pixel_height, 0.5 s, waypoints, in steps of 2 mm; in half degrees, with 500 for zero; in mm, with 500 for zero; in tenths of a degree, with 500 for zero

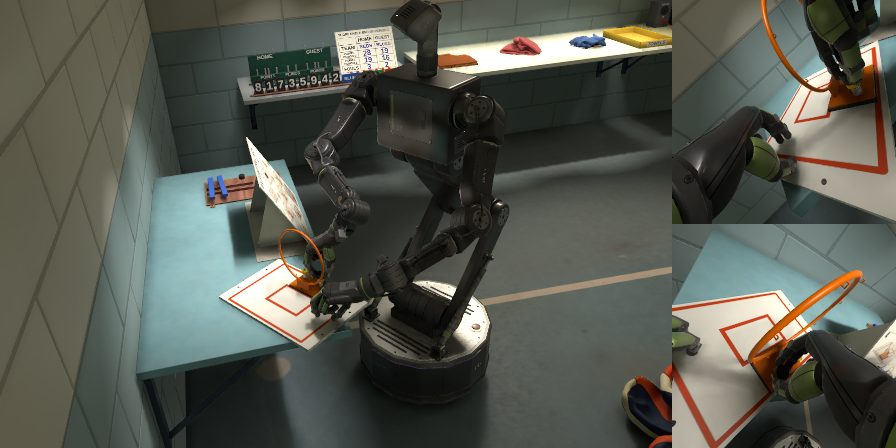R -100 955 1344, -2 99 -10, -97 0 23, 19, tips 15 29 124, 24 63 125, 6 63 125, -10 40 64, -21 40 58. L -82 985 1199, -41 91 4, 91 41 -9, 29, tips 15 -25 124, 24 -69 125, 6 -70 125, -10 -40 66, -22 -39 59. Base. Camera 1724, -3 51 86, 100 6 0

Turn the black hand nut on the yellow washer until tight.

R319272384502380511508t500497500i500505500m500505500r500500502l500500500 L327315365500500499513t499513501i500500500m500500500r500500500l500500500 B500500500
